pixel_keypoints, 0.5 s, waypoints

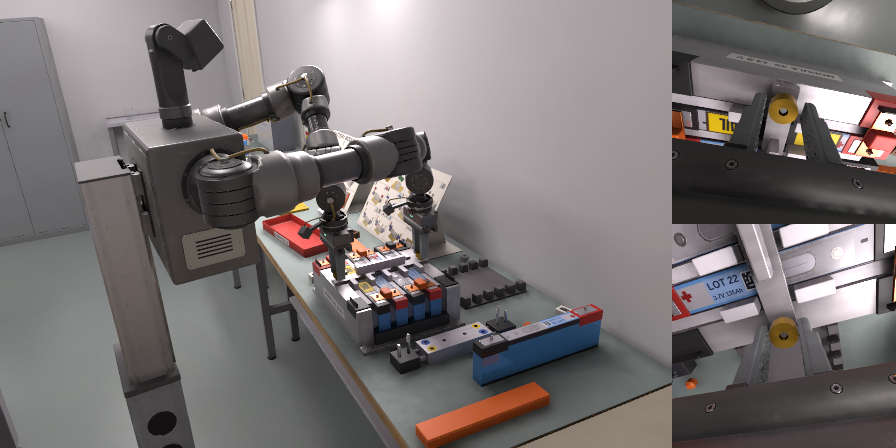R 230 75 1430, 8 93 35, -32 -31 89, 28. L 5 122 1353, 8 93 36, -34 -31 89, 36. Base. Camera 726, -8 -93 -36

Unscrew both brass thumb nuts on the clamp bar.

R582478500586542505580536494 L497505500498566491504573508 B500500500
